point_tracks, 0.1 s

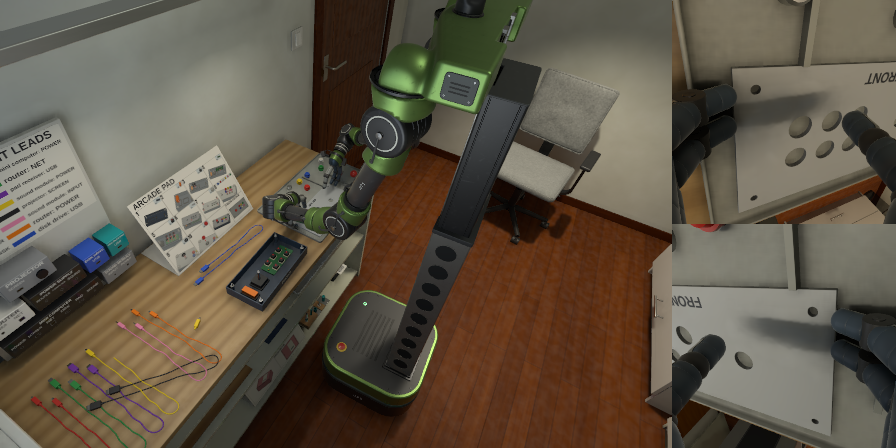R -28 -182 1771, -27 88 39, 43 -25 87, 71, tips 0 -49 146, 12 39 146, -12 39 147. L -154 -35 1616, 16 38 91, 49 -83 26, 71, tips 0 49 146, 12 -39 147, -12 -40 147. Base. Camera 1184, 7 -69 -72
0: (336.1, 157.2, 1.724)
1: (324.3, 184.1, 1.732)
2: (333.3, 180.9, 1.811)
3: (0.000, -0.049, 0.146)
4: (0.012, 0.039, 0.146)
5: (-0.012, 0.039, 0.147)
10: (289.7, 202.2, 1.506)
11: (303.0, 205.5, 1.628)
12: (291.6, 223.8, 1.604)
13: (0.000, 0.049, 0.146)
14: (0.012, -0.039, 0.147)
15: (-0.012, -0.040, 0.147)
base: (0.000, 0.000, 0.000)

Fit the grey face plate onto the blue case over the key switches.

0: (335.7, 158.1, 1.724)
1: (323.7, 184.9, 1.730)
2: (332.7, 181.8, 1.810)
10: (290.4, 202.0, 1.510)
11: (303.6, 205.3, 1.632)
12: (292.2, 223.6, 1.608)
